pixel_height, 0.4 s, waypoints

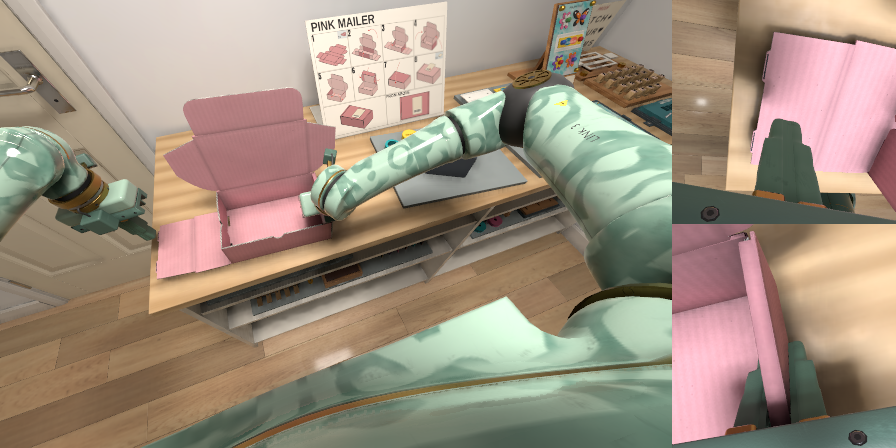R -39 499 379, -20 84 51, 95 5 30, 9. L -383 440 264, 13 99 4, 95 -14 28, 0. Base. Camera 524, 0 84 54, 100 0 0

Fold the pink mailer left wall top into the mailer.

R320205020502501504491 L145249023505500482500
